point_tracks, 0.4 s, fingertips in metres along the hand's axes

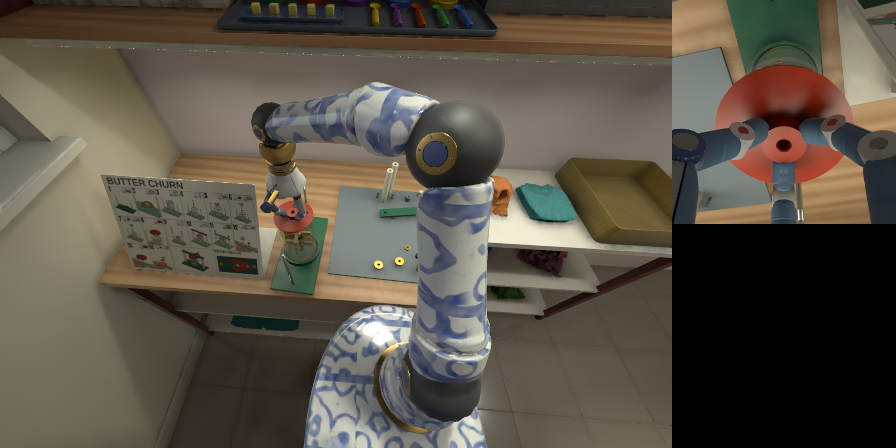R -114 -33 668, 1 60 80, -67 -59 45, 26, tips 0 -21 146, 18 11 146, -18 10 146. Base. Camera 737, 0 -58 -81
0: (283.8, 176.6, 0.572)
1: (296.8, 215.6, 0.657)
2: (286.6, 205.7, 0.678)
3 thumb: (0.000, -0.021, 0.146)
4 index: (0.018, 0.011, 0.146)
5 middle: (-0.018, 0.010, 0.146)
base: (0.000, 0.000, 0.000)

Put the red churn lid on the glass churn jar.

0: (284.9, 181.0, 0.583)
1: (295.9, 217.2, 0.672)
2: (289.0, 210.5, 0.686)
3 thumb: (0.000, -0.011, 0.141)
4 index: (0.004, 0.003, 0.139)
5 middle: (-0.004, 0.002, 0.139)
